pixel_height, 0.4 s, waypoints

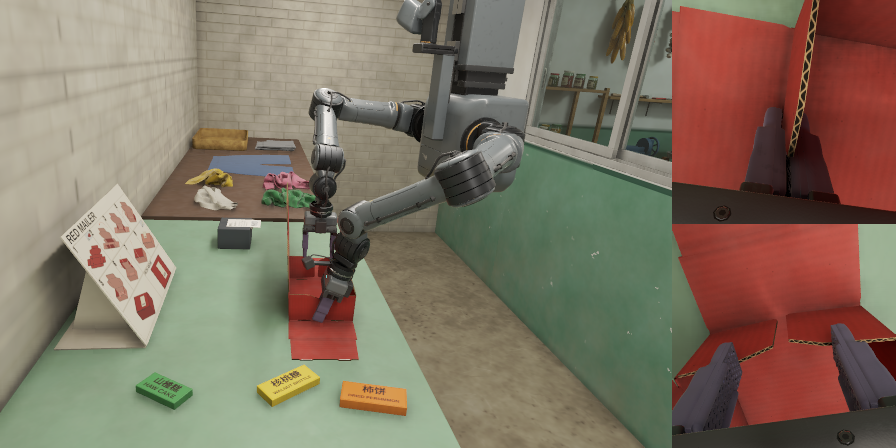R -14 555 1341, 0 100 0, 100 0 7, 69. L -1 624 1092, -34 94 -3, -7 0 100, 7. Base. Camera 643, 2 32 95, 100 -7 0

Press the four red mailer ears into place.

R318249095500500500490 L318316012500500500493 B500500500
